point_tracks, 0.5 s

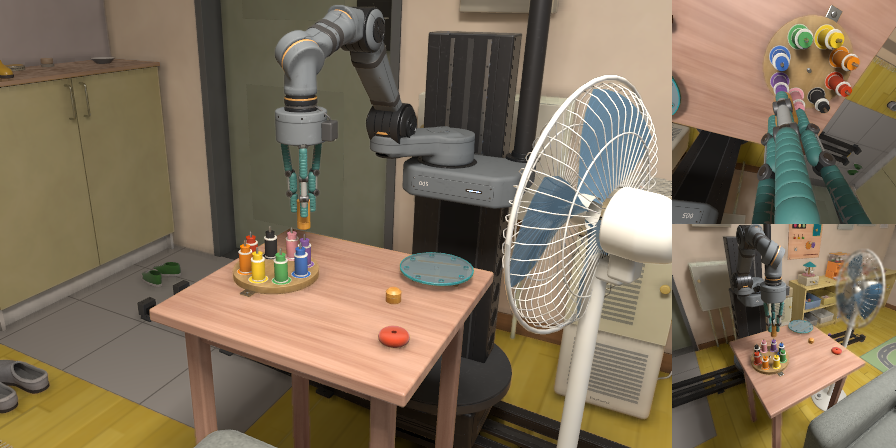R -66 -35 1214, 0 93 36, -81 22 -55, 25. Base. Camera 550, 0 -93 -36
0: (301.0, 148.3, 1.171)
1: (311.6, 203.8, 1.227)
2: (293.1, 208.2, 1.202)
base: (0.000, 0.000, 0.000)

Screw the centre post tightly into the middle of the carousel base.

0: (275.2, 160.0, 1.167)
1: (283.2, 214.8, 1.225)
2: (270.9, 220.3, 1.195)
